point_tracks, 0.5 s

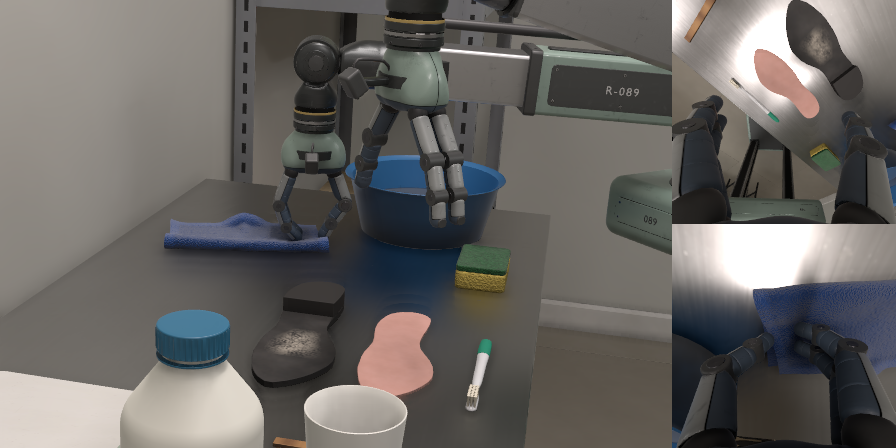R -37 8 1452, -4 95 30, -100 -3 -5, 22, tips 0 -20 146, 12 19 147, -12 19 147. L 69 -33 1033, -4 95 30, -52 -28 81, 126, tips 0 75 145, 12 -74 147, -12 -74 147. Camera 462, 4 -95 -30
0: (312.5, 147.4, 1.416)
1: (323.9, 229.1, 1.453)
2: (295.0, 228.3, 1.451)
3: (0.000, -0.020, 0.146)
4: (0.012, 0.019, 0.147)
5: (-0.012, 0.019, 0.147)
10: (410.3, 73.9, 0.997)
11: (363.5, 173.9, 1.091)
12: (446.1, 209.6, 0.974)
13: (0.000, 0.075, 0.145)
14: (0.012, -0.074, 0.147)
15: (-0.012, -0.074, 0.147)

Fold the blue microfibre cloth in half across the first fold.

0: (310.5, 149.8, 1.417)
1: (318.4, 231.3, 1.453)
2: (296.7, 230.7, 1.452)
3: (0.000, -0.015, 0.146)
4: (0.012, 0.014, 0.147)
5: (-0.012, 0.014, 0.147)
10: (410.4, 74.0, 0.997)
11: (363.5, 173.9, 1.091)
12: (446.1, 209.7, 0.974)
